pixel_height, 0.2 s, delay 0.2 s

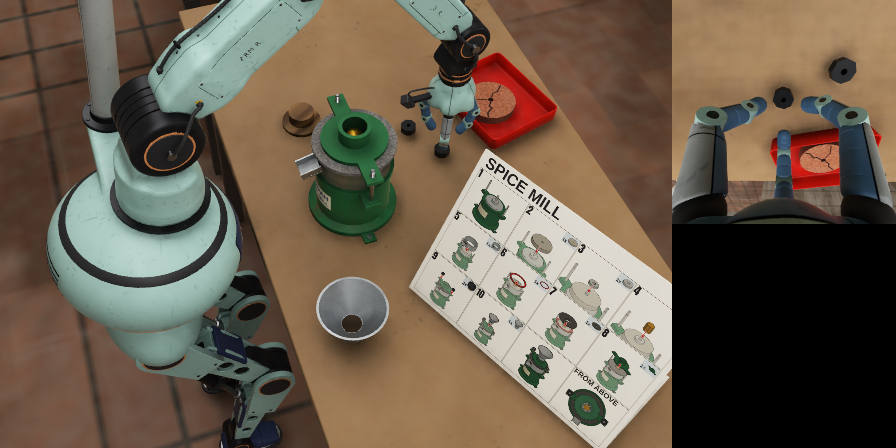R 218 1206 1079, 0 100 0, 18 0 98, 46, tips 0 -31 147, 27 15 147, -27 15 147. Base. Camera 1275, 0 82 58, 100 0 0

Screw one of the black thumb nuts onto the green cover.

R442144031500500500501t500499500i501500500m499501500 B500500500
